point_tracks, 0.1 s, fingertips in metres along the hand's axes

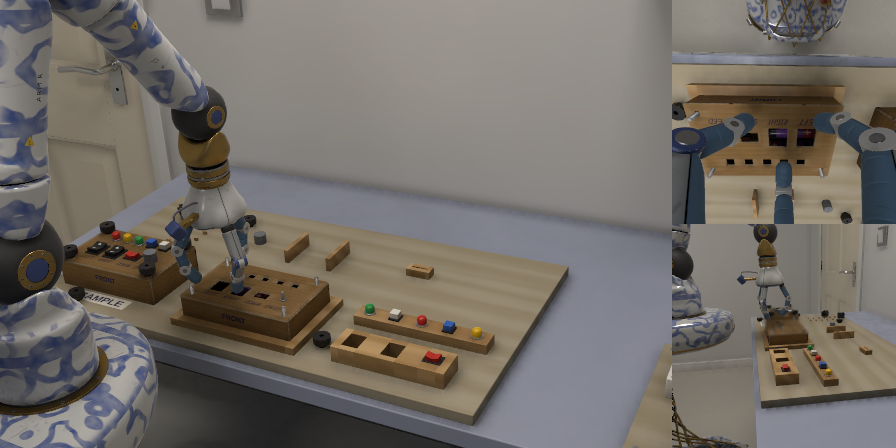R -165 70 1382, 8 88 47, -53 -37 76, 63, tips 0 -41 147, 35 20 147, -32 18 147. Base. Camera 766, -7 -90 -44
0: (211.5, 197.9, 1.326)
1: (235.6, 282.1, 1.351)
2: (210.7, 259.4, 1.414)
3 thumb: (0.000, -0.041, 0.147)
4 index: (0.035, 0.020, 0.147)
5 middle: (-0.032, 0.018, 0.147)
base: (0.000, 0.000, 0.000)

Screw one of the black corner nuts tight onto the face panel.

0: (215.7, 183.7, 1.366)
1: (236.6, 262.9, 1.399)
2: (215.5, 247.6, 1.446)
3 thumb: (0.000, -0.028, 0.147)
4 index: (0.025, 0.014, 0.147)
5 middle: (-0.026, 0.015, 0.147)
